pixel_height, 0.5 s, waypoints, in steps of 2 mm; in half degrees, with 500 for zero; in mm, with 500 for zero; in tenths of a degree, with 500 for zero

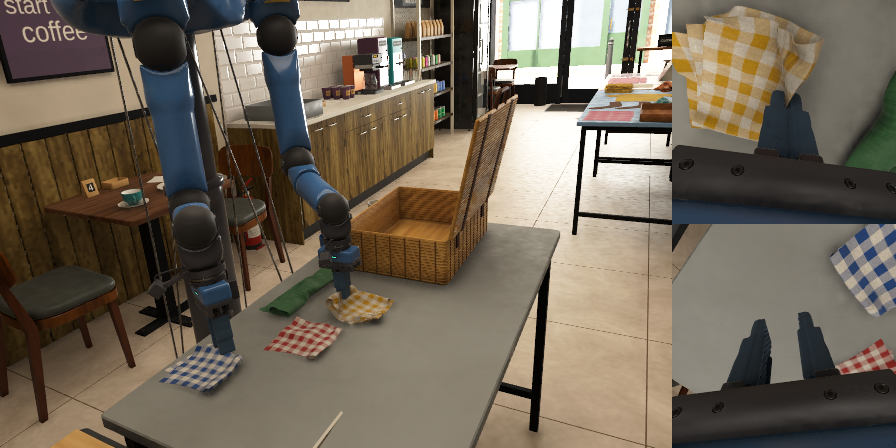R -246 514 813, 9 99 -11, -49 14 86, 29. L -27 609 1158, 4 100 -2, -87 4 50, 3. Base. Camera 1451, -3 34 94, 100 7 0

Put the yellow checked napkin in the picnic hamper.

R222342469 L350277443502504503497
